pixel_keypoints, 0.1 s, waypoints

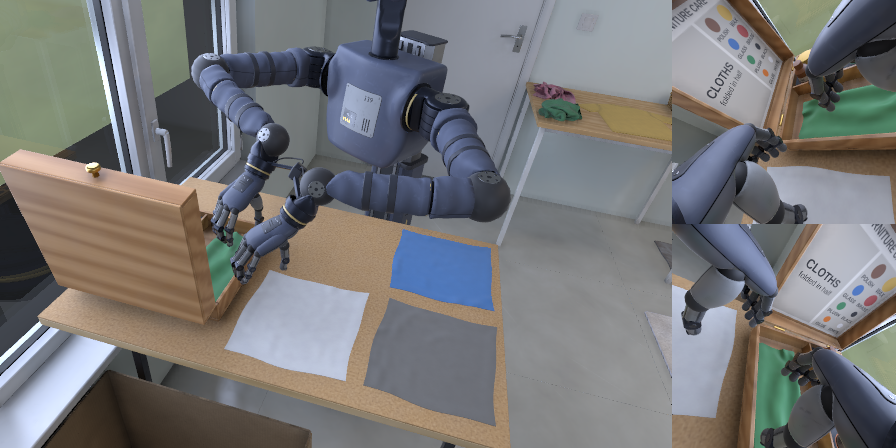R -213 19 1047, -9 81 58, -64 40 -65, 72, tips 15 3 124, 21 90 126, 4 90 125, -13 90 122, -28 92 108. L -154 92 953, -10 82 56, 94 -11 32, 72, tips 15 -3 124, 21 -90 125, 4 -90 125, -13 -91 122, -27 -91 109. Base. Camera 1569, 9 -81 -58

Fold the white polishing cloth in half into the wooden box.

R414455478427509481402536478t500500500i500499500m500500500r500500500l500499500 L452504489470564496428582485t500500500i500500500m500500500r500500500l500499500 B500500500
